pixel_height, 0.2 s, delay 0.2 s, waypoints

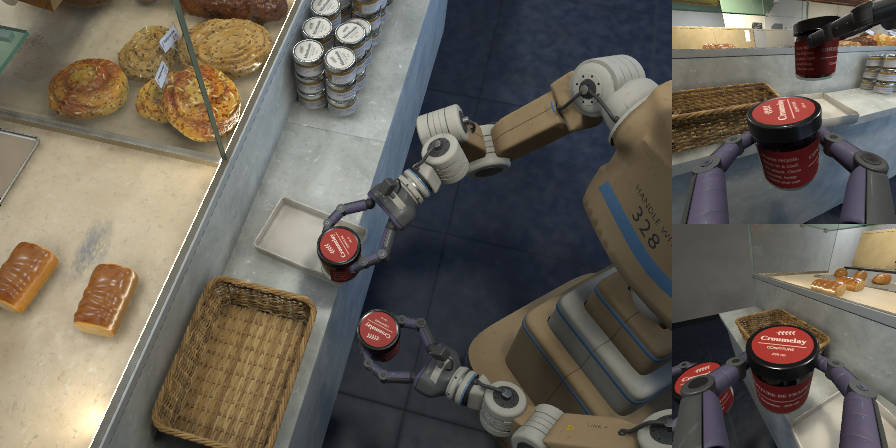R -33 1012 554, -77 31 -56, -59 0 81, 63, tips 0 -42 146, 0 38 146. L 31 1114 431, -80 16 57, 58 0 81, 64, tips 0 44 146, 0 -37 146. Camera 1205, -4 86 51, 100 4 0

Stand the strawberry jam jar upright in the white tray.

R317218155498522503486t500538488i500447476 L379338092500499500486t500465491i500553476
